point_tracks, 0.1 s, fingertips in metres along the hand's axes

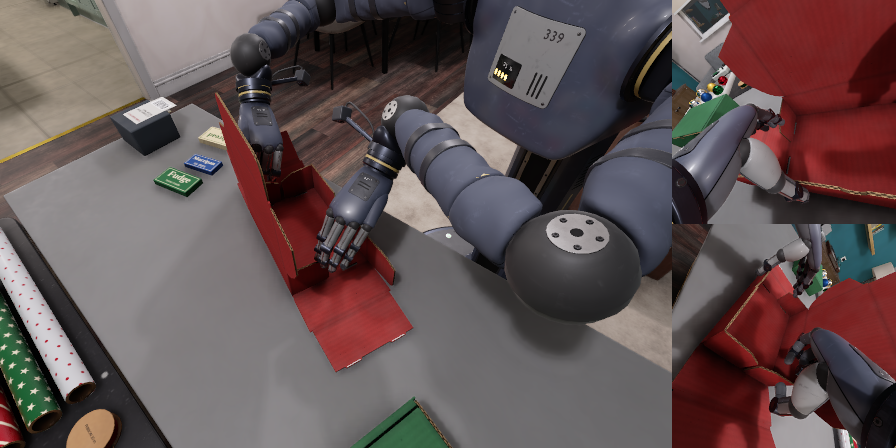R -143 -99 684, -21 76 62, 41 64 -64, 18, tips 16 22 107, 18 66 107, 7 45 66, -10 41 58, -22 40 53. L 6 24 592, -16 68 72, 55 -55 63, 96, tips 15 13 122, 21 -100 125, 4 -106 125, -12 -107 122, -28 -103 103. Base. Camera 526, -5 -66 -75
0: (270.2, 118.2, 0.609)
1: (262.0, 169.1, 0.696)
2: (267.2, 179.4, 0.671)
3 thumb: (0.016, 0.022, 0.107)
4 index: (0.018, 0.066, 0.107)
5 middle: (0.007, 0.045, 0.066)
6 ring: (-0.010, 0.041, 0.058)
7 little: (-0.022, 0.040, 0.053)
10: (351.2, 185.0, 0.505)
11: (355.0, 218.9, 0.628)
12: (319.0, 256.7, 0.555)
13 thumb: (0.015, 0.013, 0.122)
14 index: (0.021, -0.100, 0.125)
15 middle: (0.004, -0.106, 0.125)
16 ring: (-0.012, -0.107, 0.122)
17 little: (-0.028, -0.103, 0.103)
base: (0.000, 0.000, 0.000)

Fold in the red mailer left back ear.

0: (256.1, 93.0, 0.603)
1: (256.9, 148.2, 0.695)
2: (263.2, 158.7, 0.663)
3 thumb: (0.016, 0.018, 0.107)
4 index: (0.017, 0.075, 0.108)
5 middle: (0.007, 0.043, 0.073)
6 ring: (-0.010, 0.040, 0.061)
7 little: (-0.022, 0.040, 0.056)
10: (348.9, 189.3, 0.508)
11: (354.6, 220.9, 0.632)
12: (318.5, 259.8, 0.561)
13 thumb: (0.015, 0.012, 0.123)
14 index: (0.022, -0.094, 0.127)
15 middle: (0.004, -0.107, 0.125)
16 ring: (-0.013, -0.107, 0.122)
17 little: (-0.028, -0.104, 0.102)
